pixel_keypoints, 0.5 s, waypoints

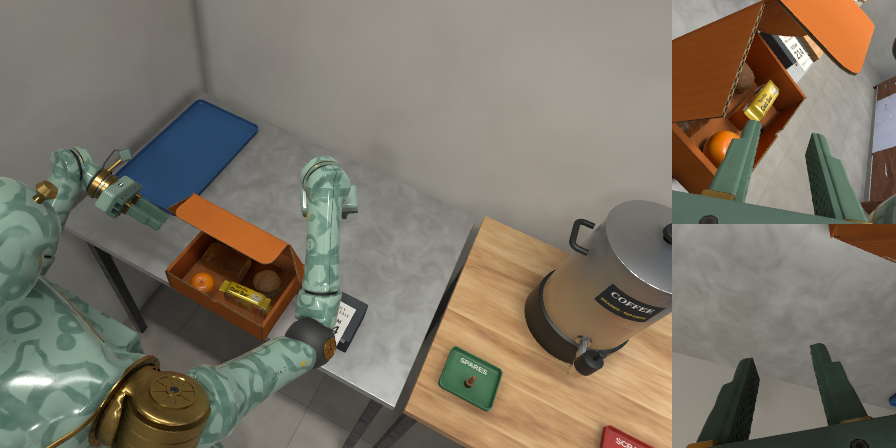R -8 -21 1064, 5 25 97, -100 8 3, 40. L -394 -8 1083, 80 55 22, 0 37 -93, 35. Base. Camera 1144, 11 -57 -81

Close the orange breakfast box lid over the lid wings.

R499469494516490495489496495 L275462489311530510321509505 B500500500
